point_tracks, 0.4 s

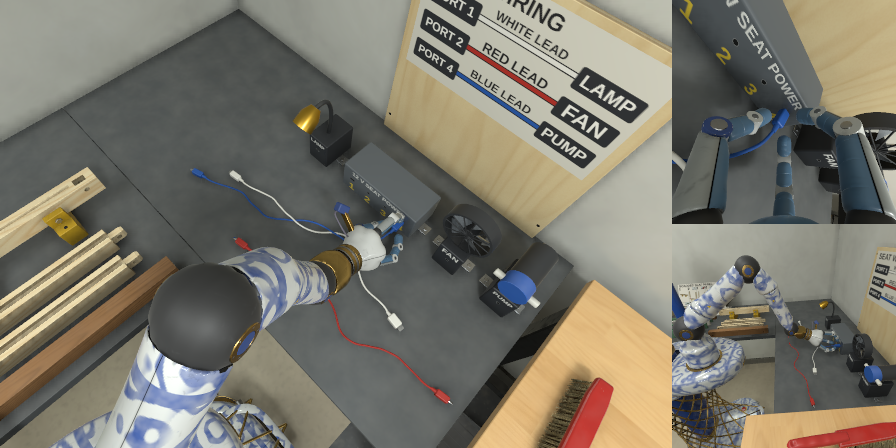R 120 9 855, 62 -36 69, 78 25 -57, 34, tips 0 -25 147, 22 12 146, -21 13 146. Base. Camera 826, 4 -44 -90
0: (358.3, 250.3, 0.772)
1: (380.5, 224.1, 0.871)
2: (402.3, 230.7, 0.840)
3: (0.000, -0.025, 0.147)
4: (0.022, 0.012, 0.146)
5: (-0.021, 0.013, 0.146)
base: (0.000, 0.000, 0.000)

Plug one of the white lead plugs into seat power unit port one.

0: (341.1, 254.5, 0.744)
1: (373.6, 233.3, 0.839)
2: (393.5, 244.3, 0.805)
3: (0.000, -0.026, 0.147)
4: (0.022, 0.013, 0.147)
5: (-0.022, 0.013, 0.146)
